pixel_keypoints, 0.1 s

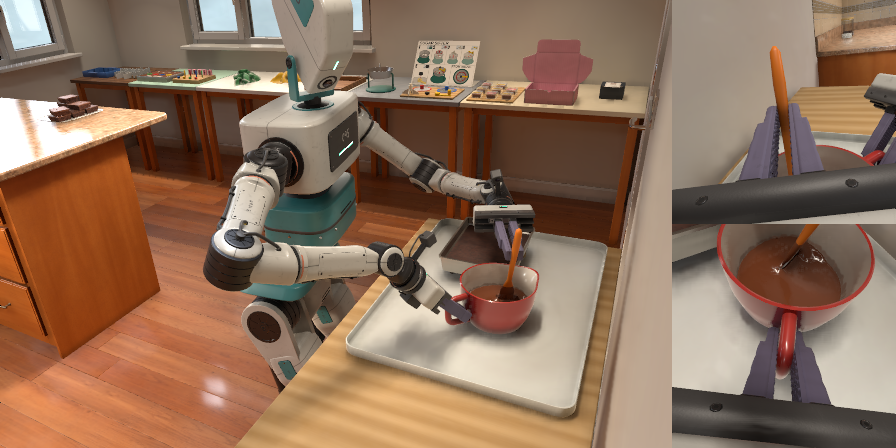R 271 192 1180, 70 48 53, 37 39 -84, 14. L 367 59 1127, -11 51 -85, -99 1 13, 12. Base. Camera 762, -7 -90 -44

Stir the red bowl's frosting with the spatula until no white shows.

R590596500621627496627634505 L649496506651540506661540508 B500500500
